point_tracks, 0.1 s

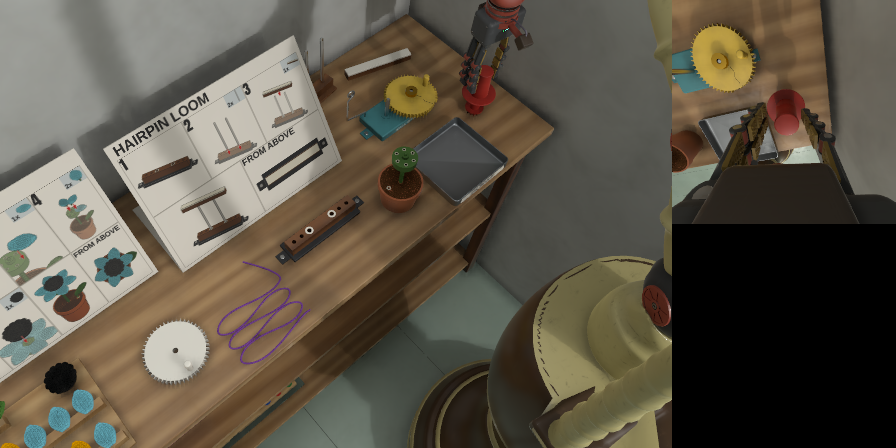R 317 -325 1353, -1 49 87, 86 -43 25, 56. Base. Camera 1145, 1 -49 -87
0: (493.6, 31.9, 1.249)
1: (466.7, 80.3, 1.344)
2: (495.0, 67.2, 1.363)
base: (0.000, 0.000, 0.000)

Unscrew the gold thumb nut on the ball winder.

0: (494.4, 29.1, 1.243)
1: (467.4, 78.0, 1.338)
2: (495.8, 64.9, 1.357)
